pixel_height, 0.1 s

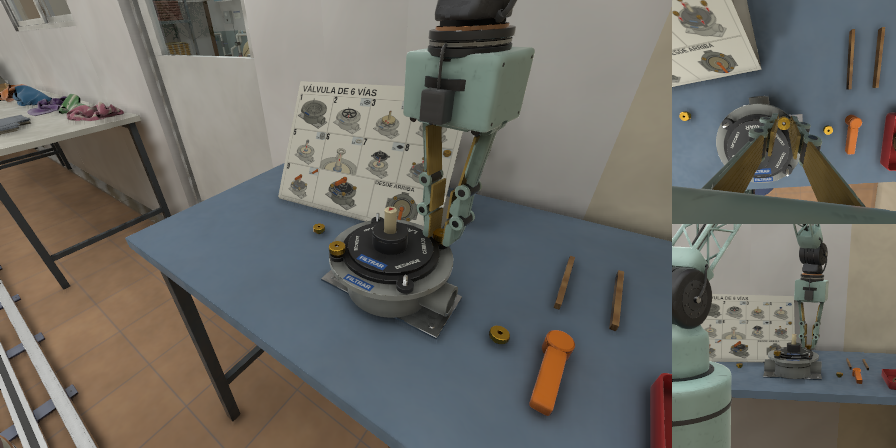R 149 284 422, 0 100 0, 65 0 -76, 22. Base. Camera 406, -3 54 84, 100 6 0

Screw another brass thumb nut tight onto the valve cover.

R442223122500540500490 B500500500
